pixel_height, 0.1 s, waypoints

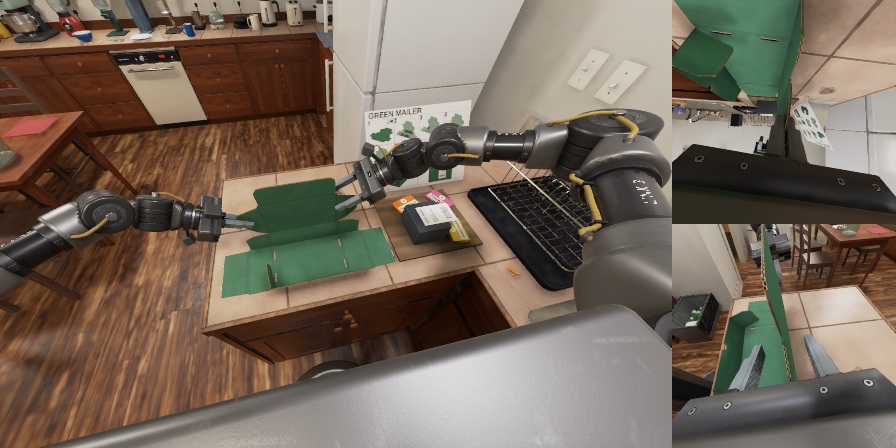R 5 438 433, -85 52 -11, -22 -16 96, 56. L -243 494 387, 81 52 27, -22 -15 96, 2. Head -12 52. Camera 644, 0 79 61, 100 0 0

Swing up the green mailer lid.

R327202189500501499444 L249223147499499500498 E501499
